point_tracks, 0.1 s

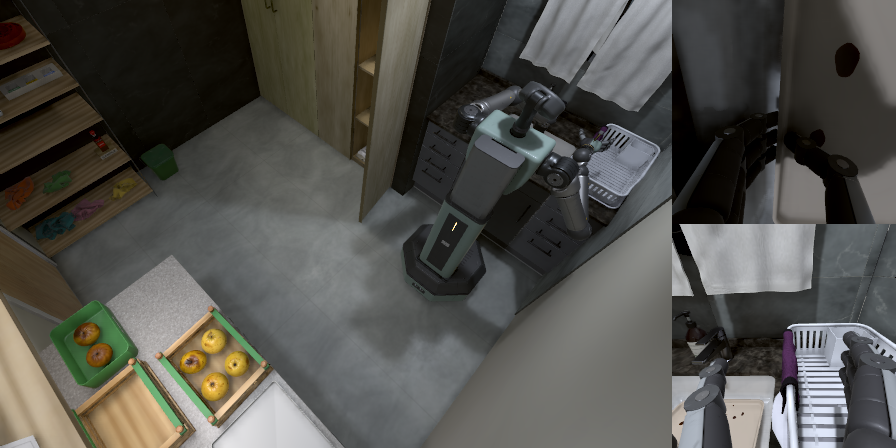R 1343 -448 1892, 67 -52 53, 74 55 -39, 126, tips 0 -75 145, 23 74 147, 0 74 147, -23 74 147. L 1112 -400 2230, -17 66 74, 68 -46 57, 2, tips 0 9 142, 23 -11 148, 0 -11 148, -23 -11 148. Base. Camera 2427, 0 -53 -85
0: (587.9, 145.9, 1.828)
1: (580.6, 130.2, 1.921)
2: (609.4, 142.9, 1.863)
3: (0.000, -0.075, 0.145)
4: (0.023, 0.074, 0.147)
5: (0.000, 0.074, 0.147)
6: (-0.023, 0.074, 0.147)
10: (528.4, 141.2, 2.142)
11: (518.1, 156.8, 2.237)
12: (516.7, 158.0, 2.224)
13: (0.000, 0.009, 0.142)
14: (0.023, -0.011, 0.148)
15: (0.000, -0.011, 0.148)
16: (-0.023, -0.011, 0.148)
base: (0.000, 0.000, 0.000)

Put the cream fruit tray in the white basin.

10: (527.6, 142.6, 2.154)
11: (516.9, 158.4, 2.245)
12: (515.7, 159.5, 2.233)
13: (0.000, 0.006, 0.141)
14: (0.023, -0.005, 0.146)
15: (0.000, -0.005, 0.146)
16: (-0.023, -0.005, 0.146)
